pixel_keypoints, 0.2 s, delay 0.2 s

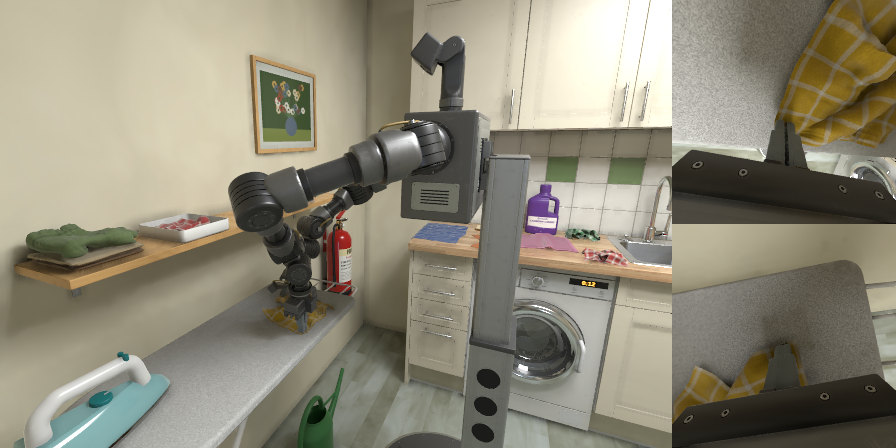R -197 259 1331, -45 83 34, 36 -19 92, 0. L -102 313 1072, 1 91 41, 44 -37 82, 2. Base. Camera 1451, -1 -97 -23

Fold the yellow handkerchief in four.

R458563513444600514446597514 L462602508467648508461657501 B500500500
